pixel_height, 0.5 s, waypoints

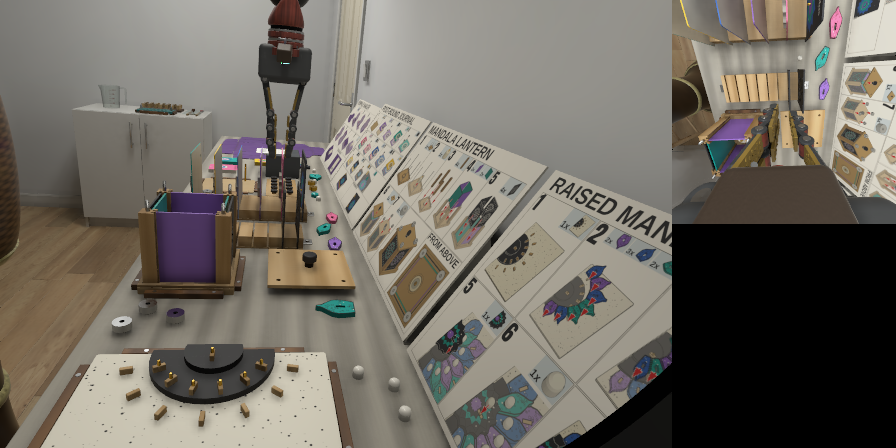R -93 153 829, -1 100 -1, 99 1 14, 16. Base. Camera 359, 3 34 94, 100 -9 0

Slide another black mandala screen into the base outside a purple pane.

R285169155501500499500 B500500500
